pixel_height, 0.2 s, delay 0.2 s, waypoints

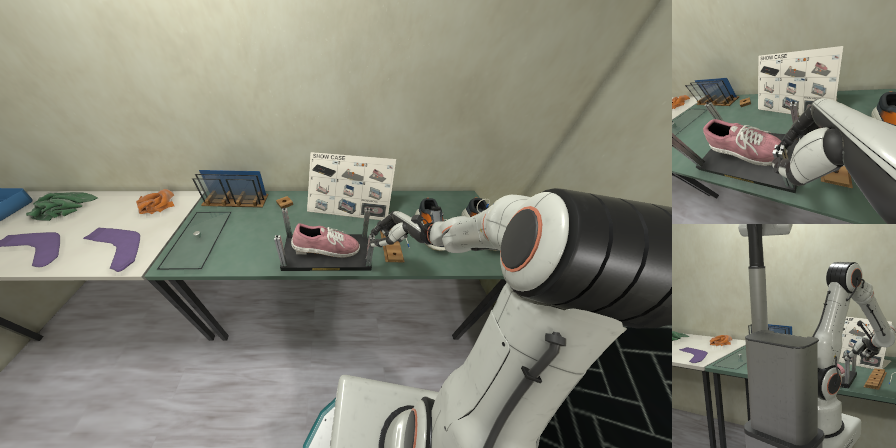R 136 593 557, -70 71 3, 3 0 100, 4, tips 22 49 176, 23 85 178, 10 64 89, -15 61 79, -31 59 72. Base. Camera 763, 0 68 73, 100 0 0

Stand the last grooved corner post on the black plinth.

R373239170500498500507t500494500i499506500m500499501r500500501l500499501
